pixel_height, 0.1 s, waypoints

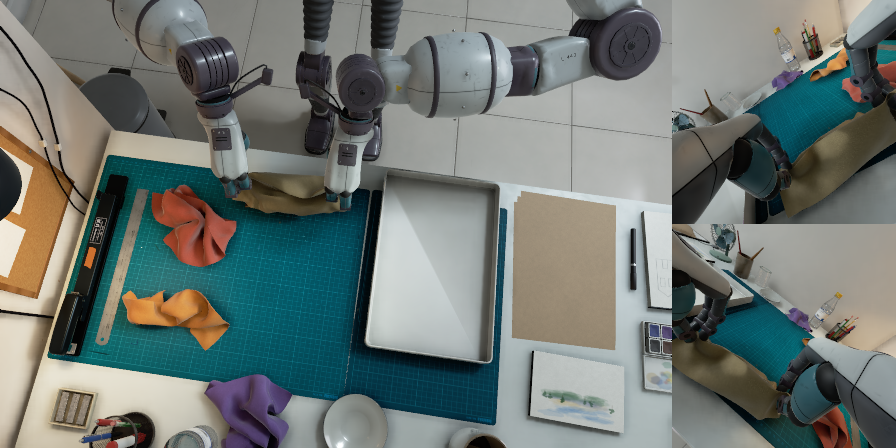R -186 960 394, 2 100 0, 3 0 -100, 0, tips 21 51 151, 30 69 154, 6 69 154. L 14 980 375, -1 100 0, 9 0 100, 0, tips 21 -52 152, 30 -69 154, 6 -67 153. Base. Camera 1038, 1 96 29, 100 -1 0

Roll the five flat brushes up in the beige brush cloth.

R242175078501500500501t501505498i500496498m500499500 L337190048t501502501i500501500m500497501 B500500500
